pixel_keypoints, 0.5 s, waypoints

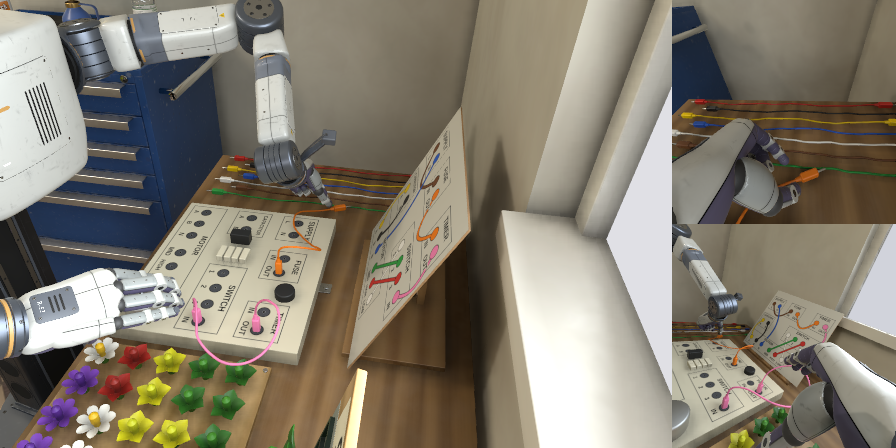R -260 109 639, 21 36 91, 84 -54 2, 96, tips 15 -12 123, 21 106 124, 4 106 125, -13 107 122, -28 104 102. L -24 -61 1119, 48 62 62, 25 58 -77, 14, tips 15 -26 124, 15 -67 126, 6 -44 75, -10 -41 66, -21 -39 60. Base. Camera 661, 2 -80 -60

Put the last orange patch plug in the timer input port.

R227593500t500500500i500500500r500500500 L464423520500475519496464515t500500499i500500500m500501499l500500499 B500500500
